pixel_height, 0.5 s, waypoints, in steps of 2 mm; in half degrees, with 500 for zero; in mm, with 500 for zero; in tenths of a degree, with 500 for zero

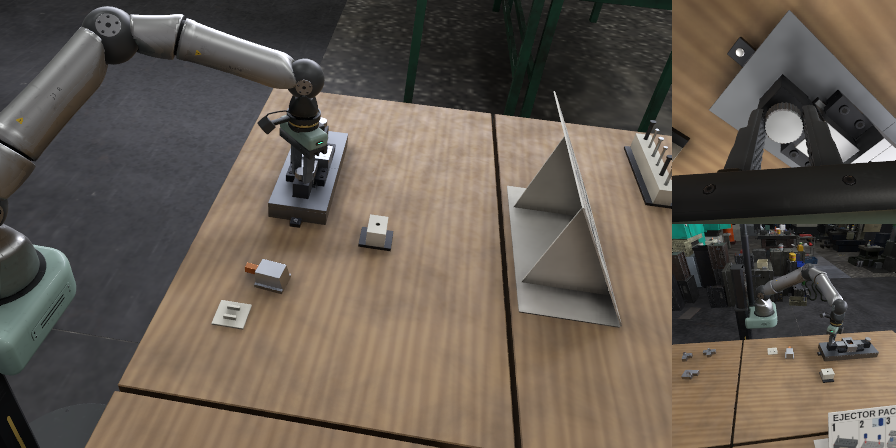R -34 767 1092, -1 100 0, -61 0 79, 31. Base. Camera 1713, 3 64 77, 100 -5 0

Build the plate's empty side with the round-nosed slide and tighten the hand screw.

R301171473500500499515 B500500500
